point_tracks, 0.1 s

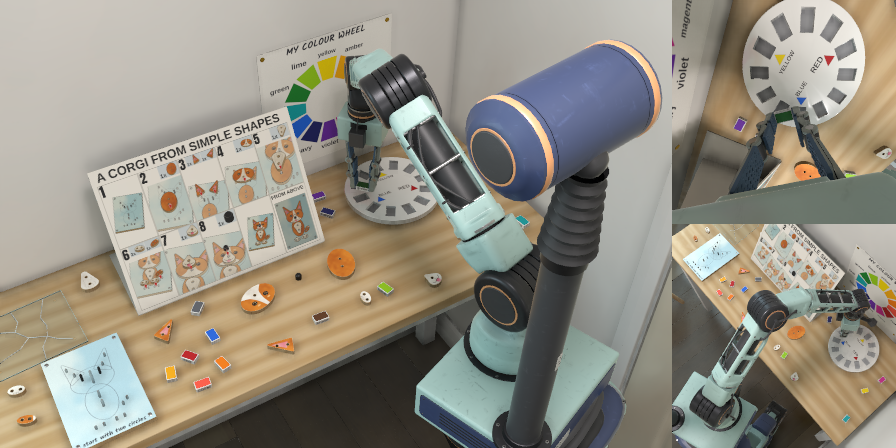R 60 -98 1870, 3 72 70, 95 21 -25, 29. Base. Camera 1314, -2 -71 -70
0: (362.2, 135.2, 1.787)
1: (351.8, 176.2, 1.876)
2: (373.2, 180.5, 1.864)
base: (0.000, 0.000, 0.000)

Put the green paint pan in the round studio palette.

0: (356.9, 130.5, 1.817)
1: (347.2, 172.0, 1.904)
2: (366.8, 173.6, 1.899)
